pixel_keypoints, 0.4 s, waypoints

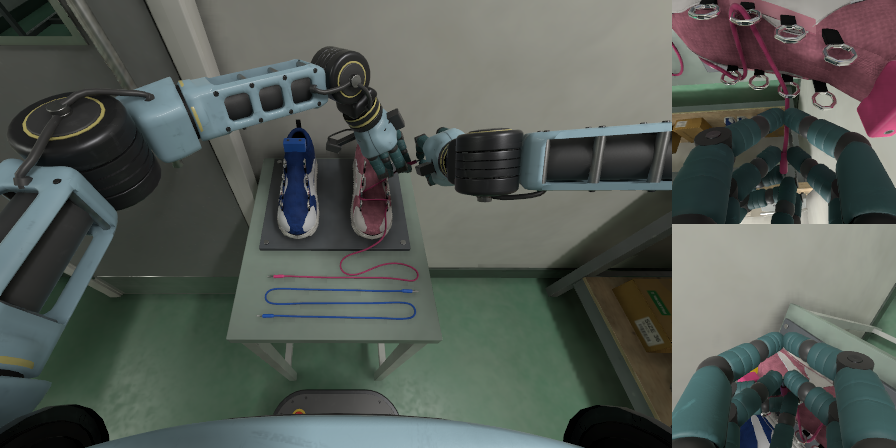R 181 -128 535, 4 -26 96, 37 90 23, 0, tips 19 -7 131, 19 6 130, -19 7 131, -19 -9 131. L 121 -114 561, 53 43 73, 2 -87 50, 0, tips 19 6 130, 19 -6 130, -19 -9 131, -19 10 131. Base. Head 0 55. Camera 1370, 0 -56 -83

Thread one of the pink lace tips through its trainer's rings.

R617402500592387498597408502t500493500i500507500m500506500r500495500 L533350500t500494498i500509496m500512495r500488496 B500500500
